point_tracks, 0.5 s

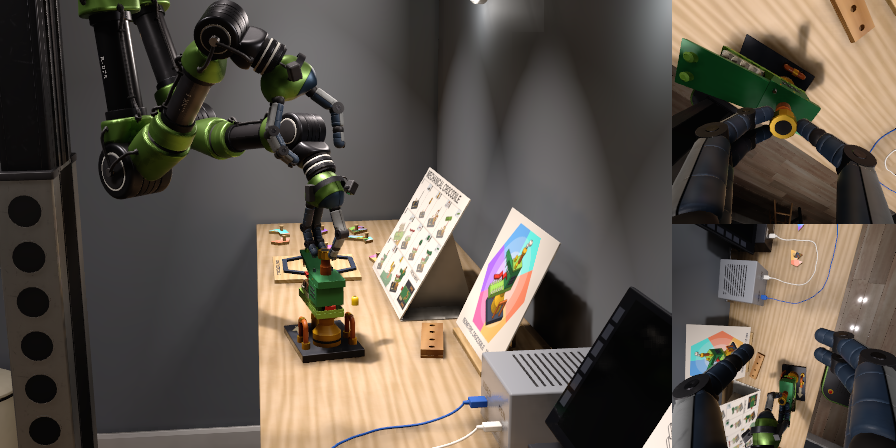R -35 -121 1435, 36 93 1, -89 35 -27, 65, tips 0 -42 145, 12 41 147, -12 41 146. L -20 51 1742, 1 98 22, 63 16 -76, 24, tips 0 21 144, 12 -19 146, -12 -19 146. Base. Camera 650, -1 -97 -23
0: (285.8, 76.4, 1.434)
1: (337.3, 138.1, 1.447)
2: (288.8, 155.8, 1.423)
3: (0.000, -0.042, 0.145)
4: (0.012, 0.041, 0.147)
5: (-0.012, 0.041, 0.146)
10: (323.6, 188.0, 1.716)
11: (331.7, 251.3, 1.726)
12: (317.7, 247.1, 1.759)
13: (0.000, 0.021, 0.144)
14: (0.012, -0.019, 0.146)
15: (-0.012, -0.019, 0.146)
base: (0.000, 0.000, 0.000)

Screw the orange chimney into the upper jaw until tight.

0: (285.6, 76.3, 1.434)
1: (337.2, 138.0, 1.447)
2: (288.6, 155.8, 1.423)
4: (0.012, 0.042, 0.146)
10: (323.4, 187.9, 1.716)
11: (325.2, 250.7, 1.731)
12: (323.2, 247.4, 1.755)
13: (0.000, 0.006, 0.139)
14: (0.012, -0.006, 0.142)
15: (-0.012, -0.006, 0.142)
